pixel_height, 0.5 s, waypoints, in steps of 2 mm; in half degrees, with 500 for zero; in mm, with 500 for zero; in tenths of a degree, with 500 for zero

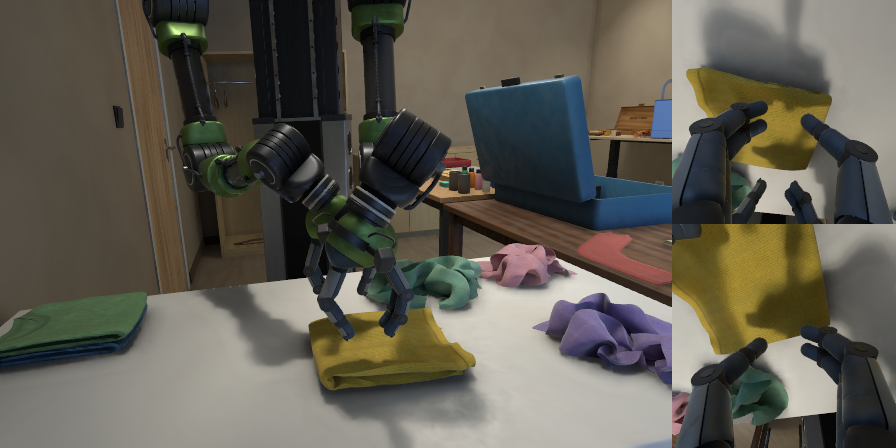R 3 264 645, 10 99 0, -99 10 10, 36, tips 0 -27 146, 12 26 147, -12 26 147. L 30 265 518, 4 100 1, -98 5 -20, 36, tips 0 27 145, 12 -26 146, -12 -26 147. Base. Camera 1149, -1 24 97, 100 4 0

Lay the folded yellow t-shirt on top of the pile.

R315300434504504496499t500500500i500500500m500500500 L328340434501500491500t500500500i500500500m500500500 B500500500
